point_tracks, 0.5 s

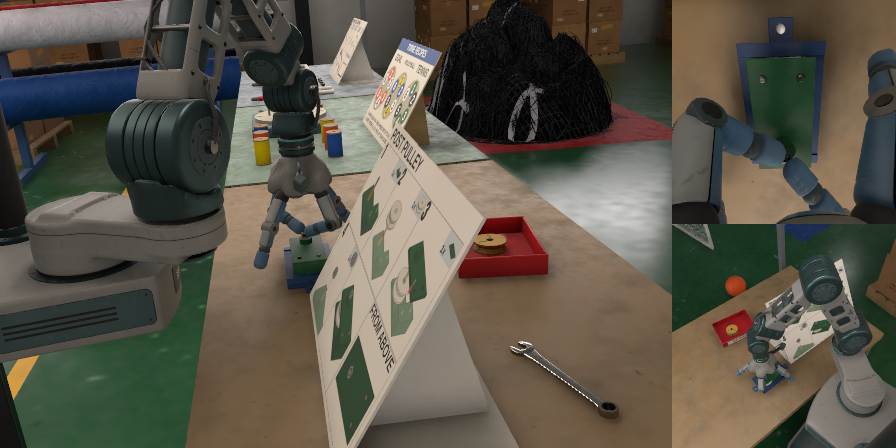R -52 31 1163, 8 93 35, -76 -17 62, 5, tips 0 -12 127, 109 0 150, 0 12 127, -114 0 146. Base. Camera 471, -8 -93 -35
0: (298.4, 174.4, 1.121)
1: (310.5, 242.2, 1.155)
2: (299.8, 239.5, 1.171)
3: (0.000, -0.012, 0.127)
4: (0.109, 0.000, 0.150)
5: (0.000, 0.012, 0.127)
6: (-0.114, 0.000, 0.146)
base: (0.000, 0.000, 0.000)

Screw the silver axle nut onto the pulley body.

0: (298.5, 174.8, 1.122)
1: (303.7, 243.5, 1.154)
2: (306.7, 239.2, 1.172)
3: (0.000, -0.011, 0.125)
4: (0.108, 0.000, 0.151)
5: (0.000, 0.010, 0.125)
6: (-0.114, 0.000, 0.145)
